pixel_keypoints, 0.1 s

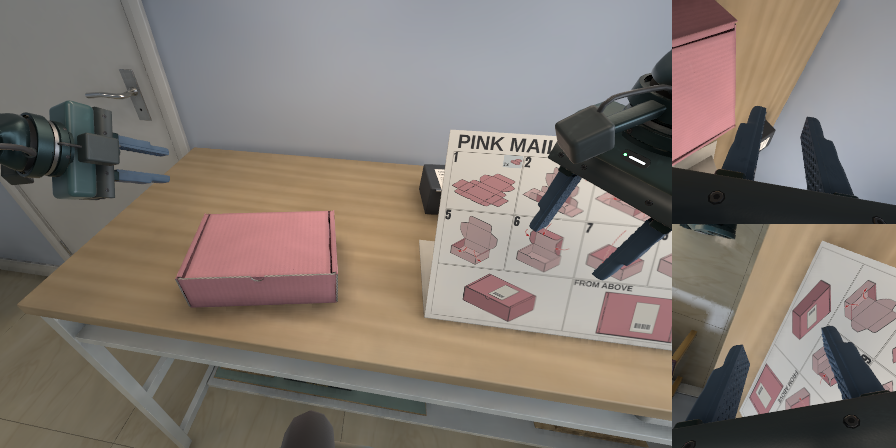R 240 17 315, -1 69 72, -48 -64 60, 60. L -269 -89 473, 46 -2 89, -4 -100 0, 30. Base. Head -4 40. Camera 457, 0 -77 -64

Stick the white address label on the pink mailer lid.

R825365500 L225389500 B502468500
